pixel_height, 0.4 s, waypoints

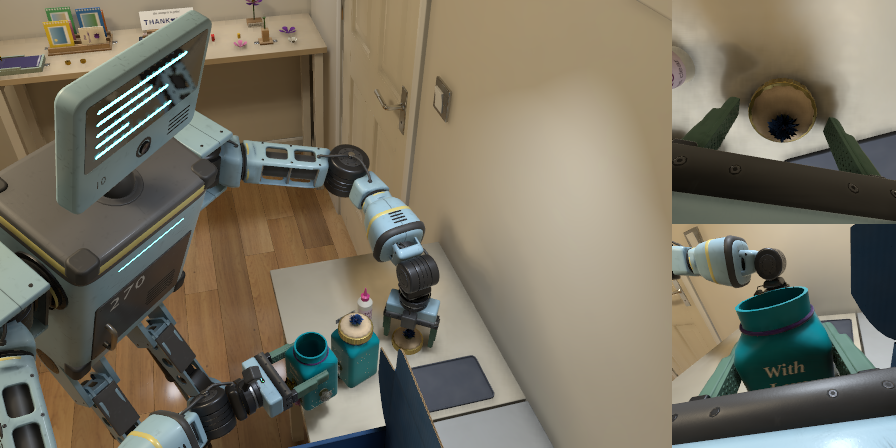R -44 977 715, 83 1 56, 56 0 -83, 80. L 177 1112 888, 0 100 1, 95 1 -32, 94. Base. Camera 1139, 0 65 76, 100 -1 0

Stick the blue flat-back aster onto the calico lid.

R309360163500500500490 L408331042500500500500 B500500500
